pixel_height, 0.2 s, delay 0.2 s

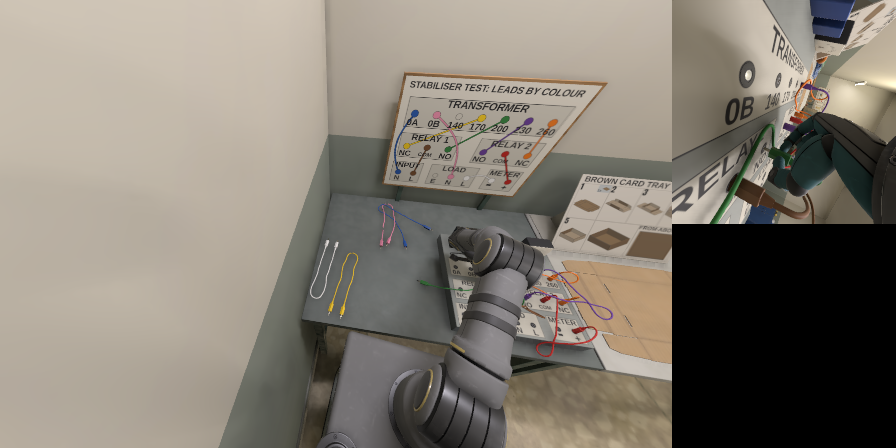R 531 698 292, 13 57 -81, 99 0 16, 3, tips 15 27 91, 15 47 92, 6 38 52. Base. Camera 764, 0 77 64, 100 0 0

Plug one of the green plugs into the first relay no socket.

R499292065500500500497t504521487i505481485m500500500
